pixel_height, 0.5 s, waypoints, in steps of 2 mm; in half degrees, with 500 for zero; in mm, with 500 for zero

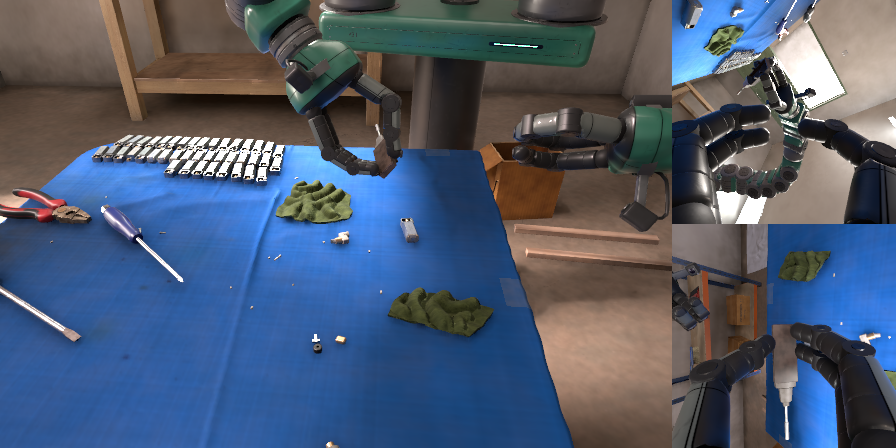R 47 260 517, 59 70 -39, -77 64 0, 15, tips 0 -17 145, 12 14 146, -12 16 146. L 175 210 453, -94 10 34, -33 -61 -72, 23, tips 0 21 129, 12 -19 130, -12 -20 130. Camera 1088, -1 57 82, 100 2 0

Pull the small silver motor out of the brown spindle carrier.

R390169402498506543485t500526487i500481491m500476489 L511136439460505514501t500500501i500499500m500500500
